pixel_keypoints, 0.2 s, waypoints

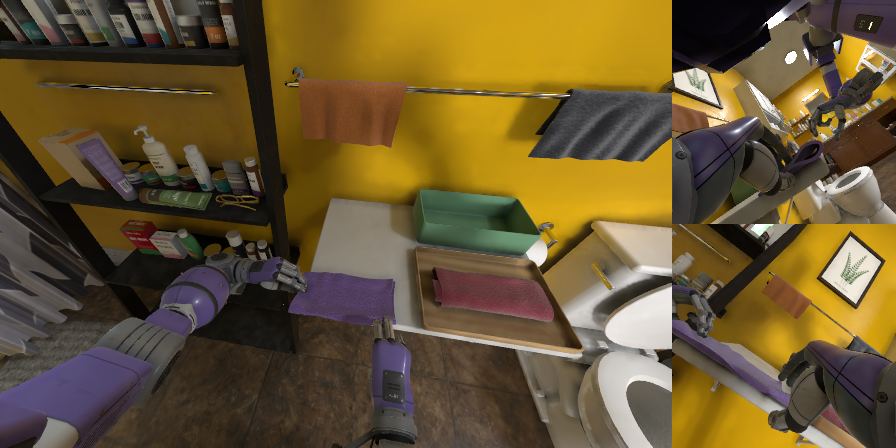R 91 243 471, 11 3 99, 11 -99 2, 44, tips 15 17 124, 24 76 125, 6 77 125, -10 40 66. L -92 165 578, 84 47 28, -52 54 66, 8, tips 15 -35 124, 24 -60 125, 7 -56 126, -10 -40 66. Base. Head 9 45. Camera 534, 0 -71 -70

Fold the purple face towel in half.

R548725500541691500544650500t500500500r500500500 L421565499461596494465592503t500496500i500504500m499506499r500500500 E501500
